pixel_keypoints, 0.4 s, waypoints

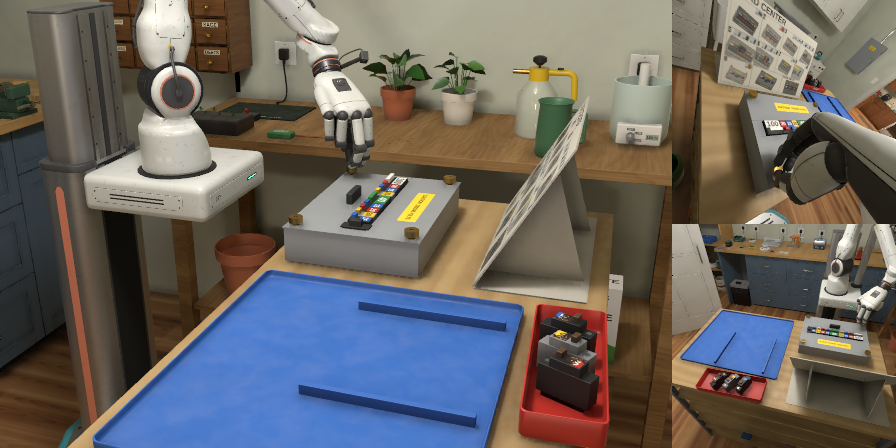R 37 -146 1731, 1 93 36, 43 32 -84, 5, tips 22 56 174, 33 80 175, 9 85 177, -14 61 80, -31 59 72. Base. Camera 599, -2 -93 -36

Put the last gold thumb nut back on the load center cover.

R516324501515400499518404502t500504499i500501500m500496498r500500500l501500500 B500500500
